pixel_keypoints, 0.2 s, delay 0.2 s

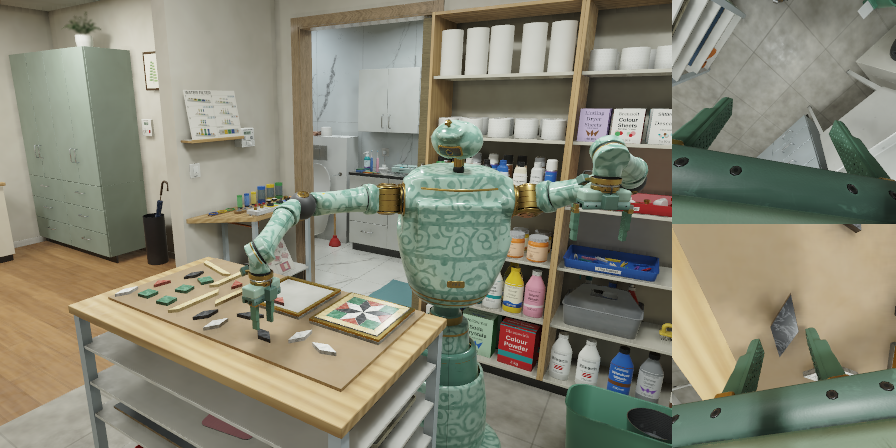R -210 280 1340, 0 97 26, 55 -22 81, 48. L 673 30 1196, 1 97 26, 100 1 -7, 110. Base. Camera 1555, 0 -97 -26

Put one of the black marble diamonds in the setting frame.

R425590503419655503435641503 L765447500 B500500500
